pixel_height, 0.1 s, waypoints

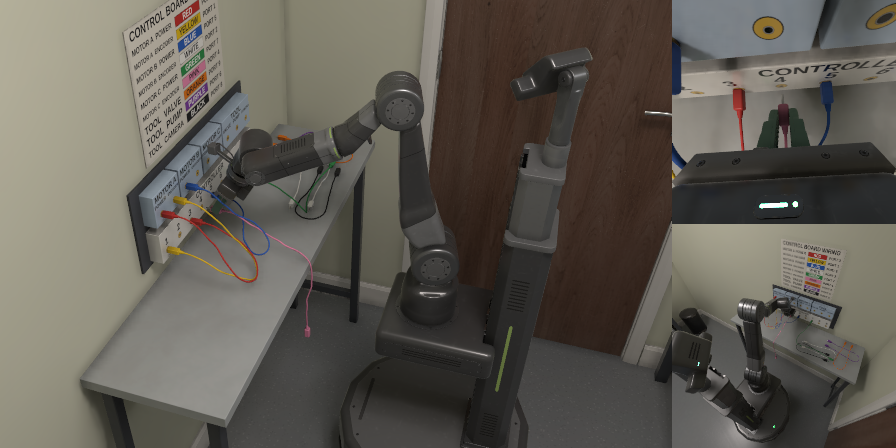R -284 1063 1474, -49 86 15, 30 0 96, 13. Base. Camera 1177, 1 60 80, 100 -1 0

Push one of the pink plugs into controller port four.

R216206111500499502487 B500500500
